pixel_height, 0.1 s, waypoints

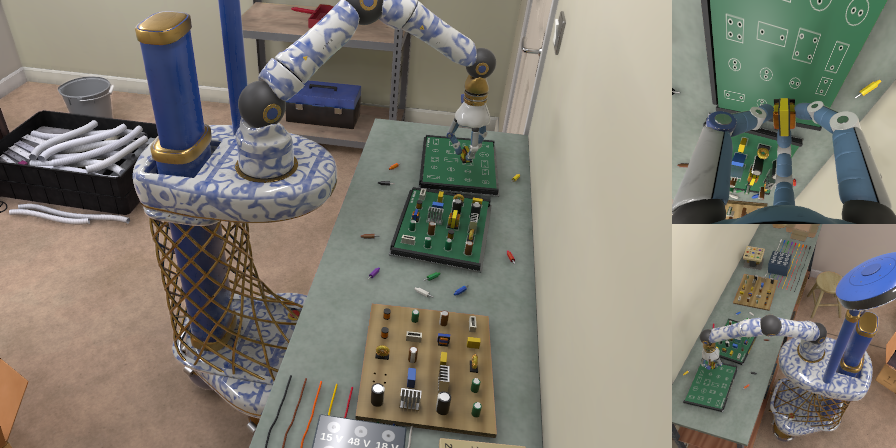R 362 840 1425, 0 100 -1, 90 -1 -44, 26, tips 0 -21 146, 19 11 146, -17 11 146. Base. Camera 940, 0 61 79, 100 0 0

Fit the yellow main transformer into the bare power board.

R470145093501502499486t500509496i489491494m510495496 B500500500
